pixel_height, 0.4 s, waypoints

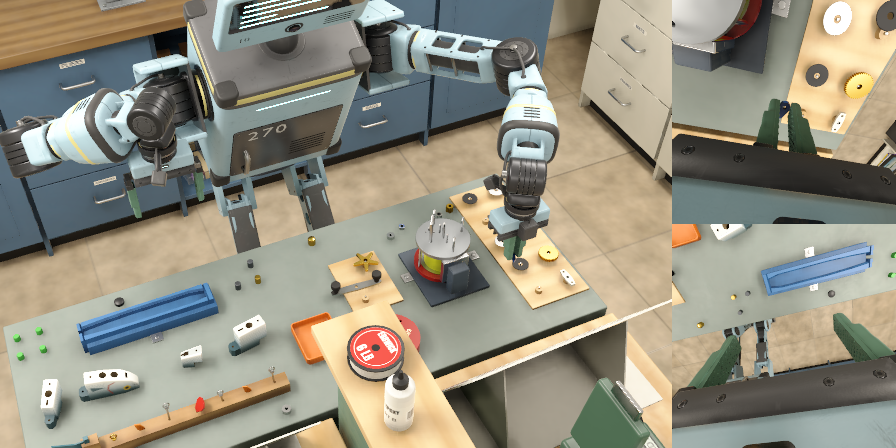R -338 1135 1191, -1 100 0, -93 -1 -38, 110. L 339 1326 1226, 0 100 -1, 92 0 38, 12. Base. Camera 1424, -1 71 70, 100 2 0

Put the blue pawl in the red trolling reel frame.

R168200288 L456206180500502501488 B500500500
